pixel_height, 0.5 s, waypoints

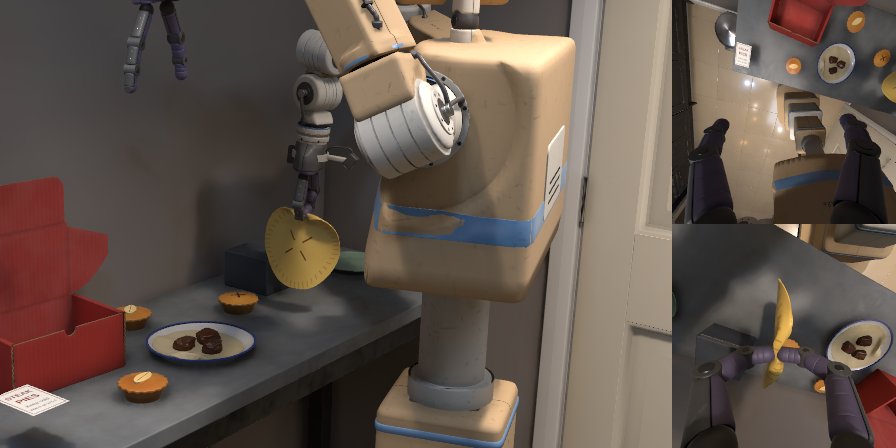R -43 499 1894, -9 100 2, -25 0 -97, 0, tips 0 -17 130, 0 0 130. L -233 189 1449, -1 100 0, 30 0 95, 126, tips 0 75 146, 0 -74 147. Base. Camera 681, 1 26 97, 100 -3 0

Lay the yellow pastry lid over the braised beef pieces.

R221239165501495507499t500507497i500491494 L156075493 B500500500
